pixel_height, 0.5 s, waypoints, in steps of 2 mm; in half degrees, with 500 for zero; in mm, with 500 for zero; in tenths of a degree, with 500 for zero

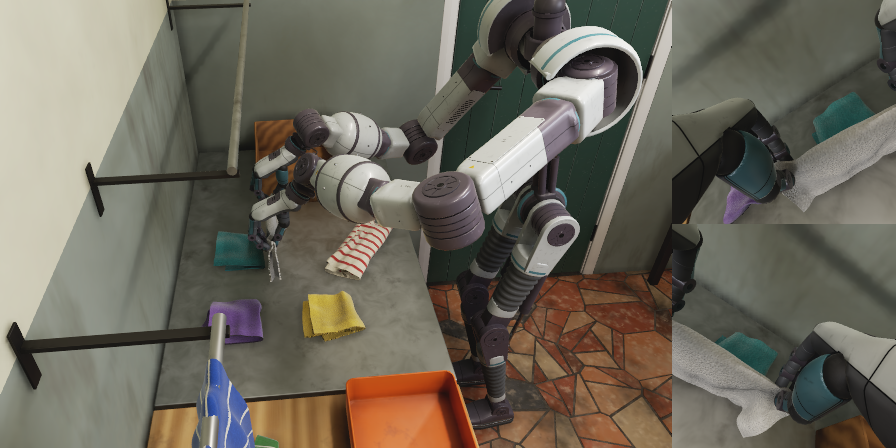R -200 976 1419, -5 100 0, -99 -5 -9, 2, tips 22 51 152, 29 73 154, 6 73 153. L -184 974 1216, -5 100 -1, 99 5 12, 2, tips 22 -47 152, 30 -69 154, 6 -68 153. Base. Camera 1913, 0 60 80, 100 1 0

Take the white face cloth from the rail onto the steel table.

R298214435497500530499t501512495i500491497m500499499 L300257435495500530498t501485495i499511496m500504498 B500500500
